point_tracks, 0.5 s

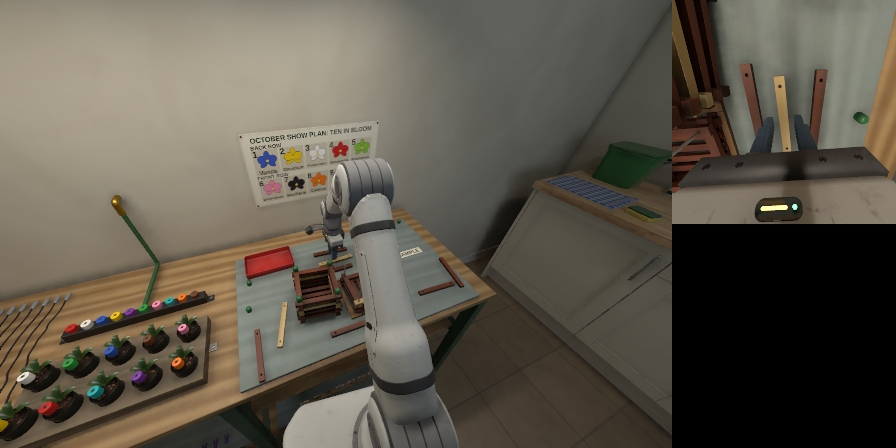R -14 122 919, 0 79 62, -36 -58 73, 29. Camera 726, 0 -79 -62
0: (331.3, 230.3, 0.845)
1: (333.6, 256.8, 0.901)
2: (329.5, 248.8, 0.937)

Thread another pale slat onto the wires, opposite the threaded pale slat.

0: (331.3, 237.0, 0.865)
1: (333.6, 262.5, 0.921)
2: (329.5, 254.5, 0.957)
